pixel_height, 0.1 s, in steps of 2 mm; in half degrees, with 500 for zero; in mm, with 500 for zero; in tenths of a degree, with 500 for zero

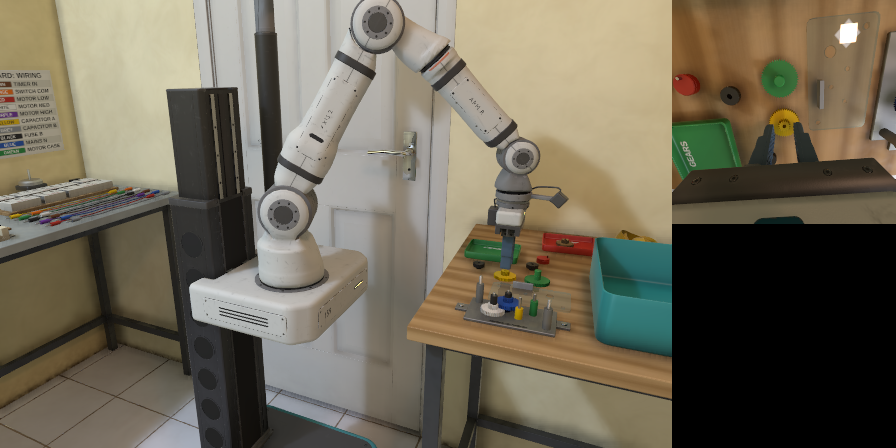R 356 376 935, 0 100 1, -44 0 -90, 24. Base. Camera 1236, -1 29 96, 100 2 0

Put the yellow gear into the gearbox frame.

R505267421 B500500500
